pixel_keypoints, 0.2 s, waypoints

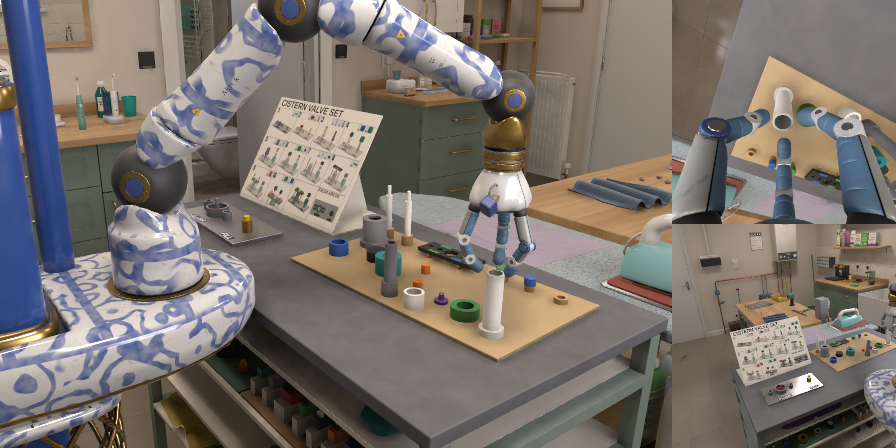R 245 59 994, 1 95 32, -58 -26 77, 37, tips 0 -27 147, 23 13 147, -23 13 147. Base. Camera 503, 0 -95 -32

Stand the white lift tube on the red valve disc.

R662468509670587510643571506t500501500i499499500m501499500
